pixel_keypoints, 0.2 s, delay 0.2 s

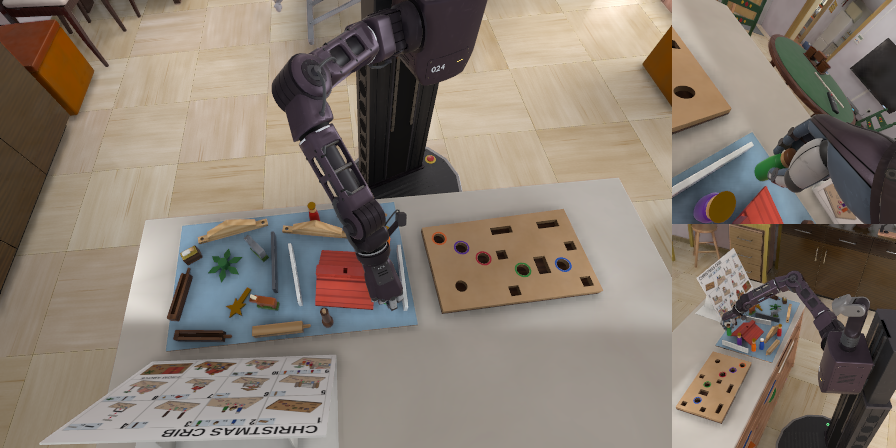R 110 146 779, 7 47 88, 38 81 -45, 16, tips 13 24 104, 20 52 105, 5 53 106, -8 34 51, -17 33 46. Base. Camera 1597, -7 -48 -87

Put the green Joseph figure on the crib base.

R562549351551568375556583386t501520494i498490497m500489495r500500498l500501497
